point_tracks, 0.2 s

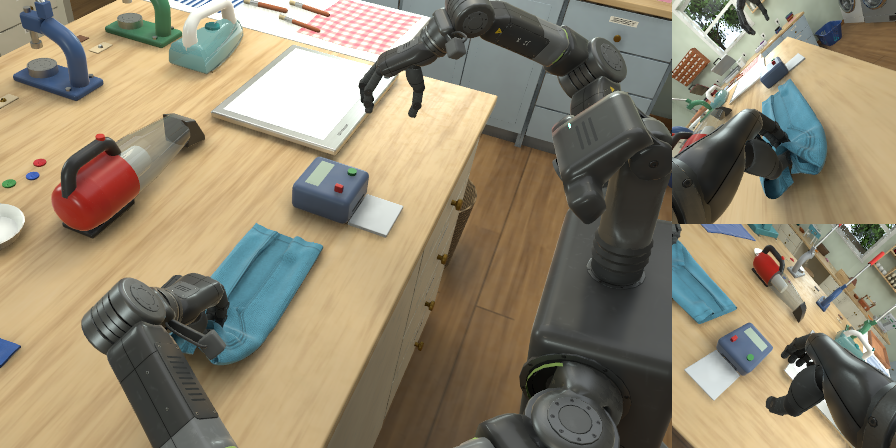R 103 -217 1133, -7 75 66, -99 -14 5, 65, tips 15 7 124, 21 87 126, 4 87 125, -12 88 122, -28 90 109. L -187 158 905, 1 62 78, -39 72 -57, 3, tips 16 -40 122, 21 -58 125, 4 -59 124, -13 -55 122, -28 -56 109. Camera 1649, 7 -75 -66
0: (399.3, 46.6, 1.054)
1: (412.8, 110.0, 1.131)
2: (367.5, 103.9, 1.136)
3: (0.015, 0.007, 0.124)
4: (0.021, 0.087, 0.126)
5: (0.004, 0.087, 0.125)
6: (-0.012, 0.088, 0.122)
7: (-0.028, 0.090, 0.109)
10: (194.4, 284.9, 0.811)
11: (205.9, 334.7, 0.898)
12: (213.7, 322.1, 0.912)
13: (0.016, -0.040, 0.122)
14: (0.021, -0.058, 0.125)
15: (0.004, -0.059, 0.124)
16: (-0.013, -0.055, 0.122)
17: (-0.028, -0.056, 0.109)

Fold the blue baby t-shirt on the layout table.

0: (399.2, 46.8, 1.054)
1: (412.7, 110.1, 1.131)
2: (367.4, 104.0, 1.136)
10: (195.9, 275.6, 0.806)
11: (207.0, 326.6, 0.893)
12: (213.9, 315.7, 0.905)
13: (0.017, -0.055, 0.116)
14: (0.020, -0.047, 0.121)
15: (0.004, -0.054, 0.122)
16: (-0.012, -0.054, 0.122)
